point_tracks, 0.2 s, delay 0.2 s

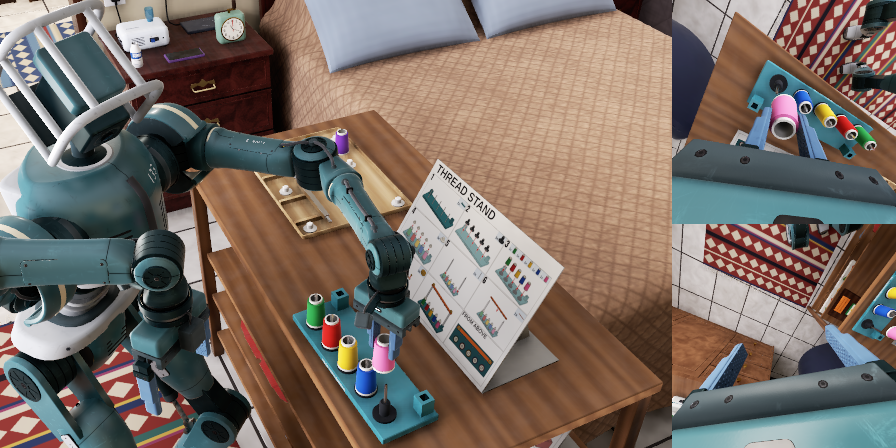R -220 212 1136, 0 80 60, 43 -54 72, 110. L 86 216 1438, 0 79 61, -73 -42 54, 35. Base. Camera 1220, 0 -80 -60
0: (167.2, 311.5, 1.064)
1: (150.4, 407.2, 1.089)
2: (203.6, 344.4, 1.183)
10: (386.0, 294.9, 1.365)
11: (371.6, 337.2, 1.452)
12: (395.1, 352.6, 1.423)
base: (0.000, 0.000, 0.000)

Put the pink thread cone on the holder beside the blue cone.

0: (167.2, 311.5, 1.064)
1: (150.4, 407.1, 1.089)
2: (203.6, 344.3, 1.183)
10: (387.5, 310.1, 1.365)
11: (374.1, 352.3, 1.452)
12: (396.2, 366.9, 1.424)
